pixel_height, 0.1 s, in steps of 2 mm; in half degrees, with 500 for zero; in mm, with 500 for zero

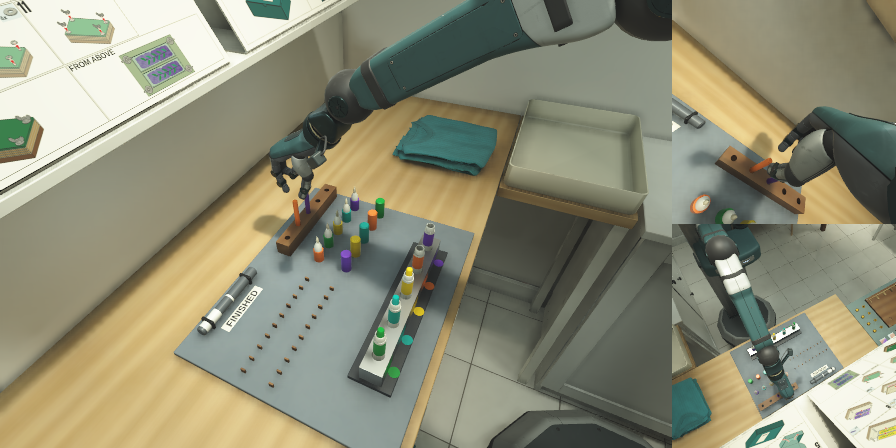R -97 453 583, -2 100 1, -86 -3 52, 11, tips 15 28 124, 15 66 125, 7 44 74. Camera 1383, -3 68 73, 100 4 0

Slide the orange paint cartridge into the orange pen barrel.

R292188465500500501499t500500500i500500501m500499500
